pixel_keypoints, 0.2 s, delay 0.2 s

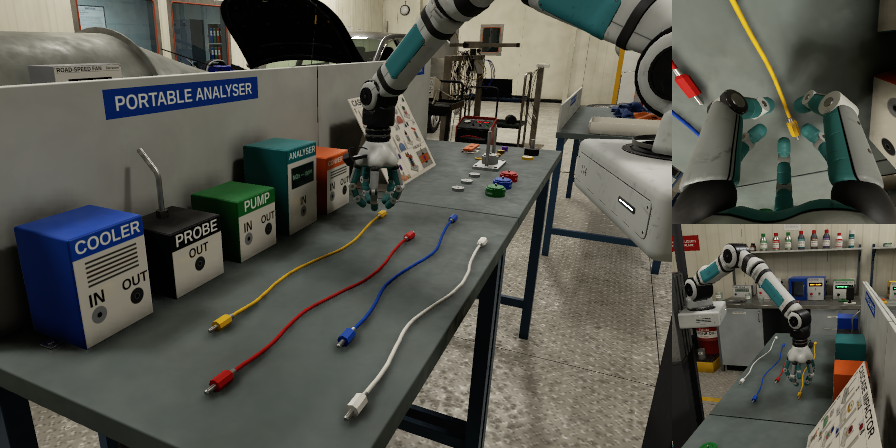R 98 -56 1294, 0 95 32, 18 -32 93, 48, tips 0 -32 147, 30 -10 146, 18 25 146, -19 26 146, -30 -10 146. Base. Camera 419, 0 -95 -32

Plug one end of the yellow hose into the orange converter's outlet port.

R541404503537482500542470505t500500500i500500500m500500500r500500500l500500500
